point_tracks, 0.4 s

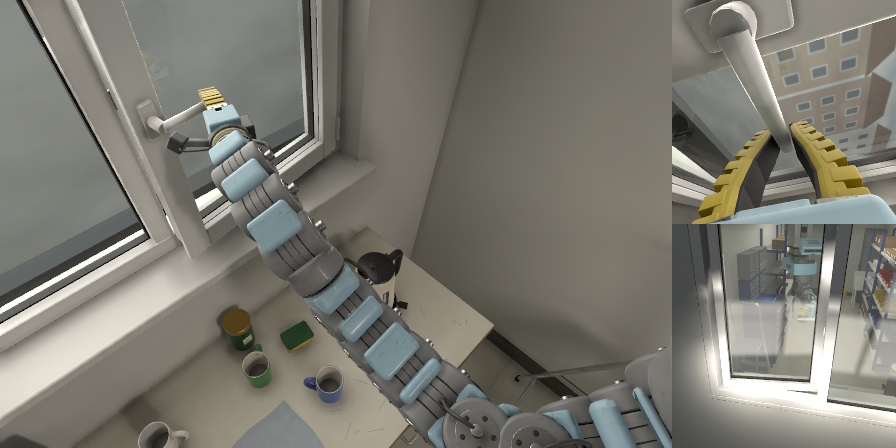R -235 -228 743, -44 -68 59, 1 -66 -75, 13. Base. Camera 2040, 2 -65 -76
0: (226.4, 136.3, 0.672)
1: (210.5, 108.3, 0.755)
2: (206.5, 92.6, 0.730)
base: (0.000, 0.000, 0.000)

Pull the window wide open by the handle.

0: (254.1, 139.0, 0.662)
1: (227.9, 109.7, 0.737)
2: (225.3, 97.3, 0.717)
